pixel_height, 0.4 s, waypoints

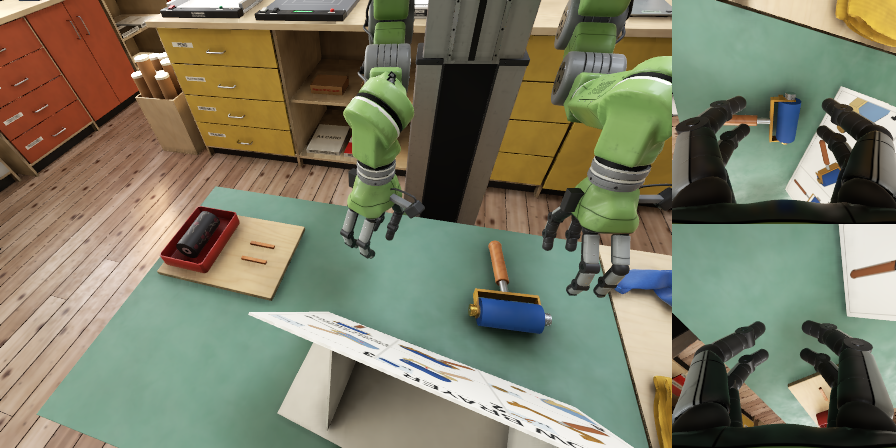R 32 494 415, -3 100 -4, -68 -5 -73, 40, tips 19 -28 147, 18 28 147, -18 27 146, -18 -28 146. L 340 464 316, -2 98 -20, -12 -20 -97, 84, tips 19 50 146, 18 -50 146, -18 -50 146, -18 50 146. Base. Camera 603, -6 73 68, 100 8 0

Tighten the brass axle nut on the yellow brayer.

done
